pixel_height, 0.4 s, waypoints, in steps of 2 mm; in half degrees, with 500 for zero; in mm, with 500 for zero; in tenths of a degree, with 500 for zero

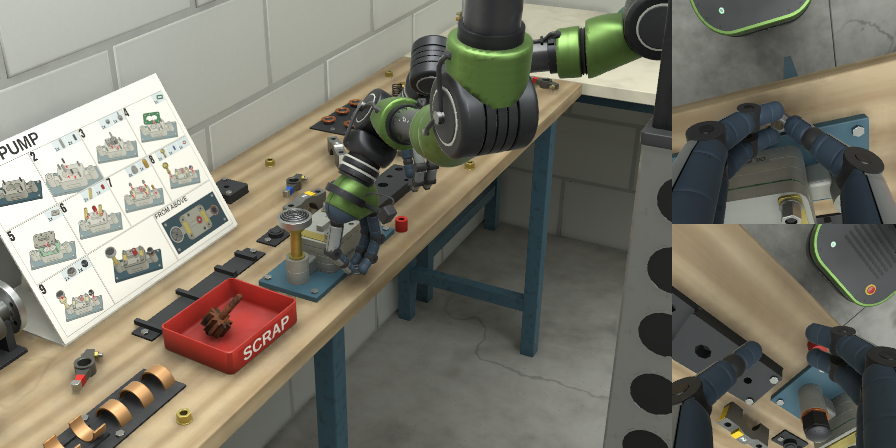R 118 698 1497, 0 100 0, 29 0 -96, 36, tips 0 -27 145, 12 26 147, -12 26 147. L 4 742 1271, 0 100 0, -77 0 -64, 1, tips 0 9 145, 12 -9 146, -12 -10 146. Base. Camera 1578, -2 47 88, 100 3 0

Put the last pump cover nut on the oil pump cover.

R414175440500500500499t500500500i500501500m500500500 L332199470501509499499t500493498i500507497m500507497 B500500500
